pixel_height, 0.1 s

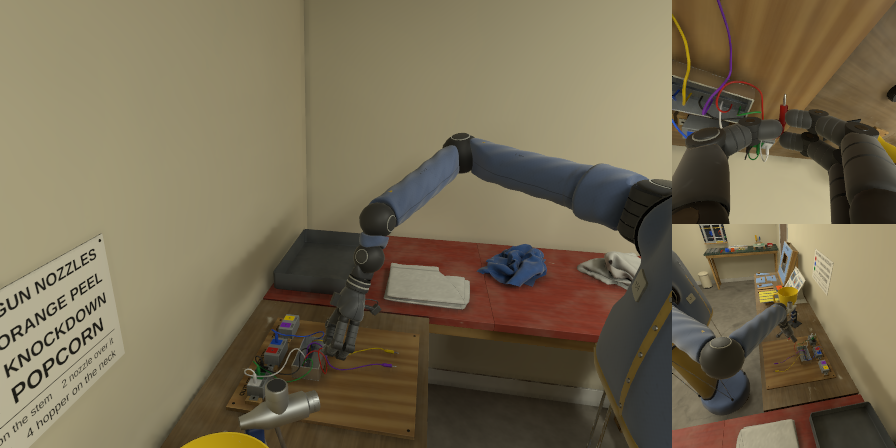R -10 720 966, -36 90 -24, 24 -16 -96, 0, tips 0 -14 159, 15 10 160, -15 5 160. Base. Camera 842, 0 36 93, 100 -1 0

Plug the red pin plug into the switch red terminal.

R317345131496486511501t500505497i500496498m500497498 B500500500
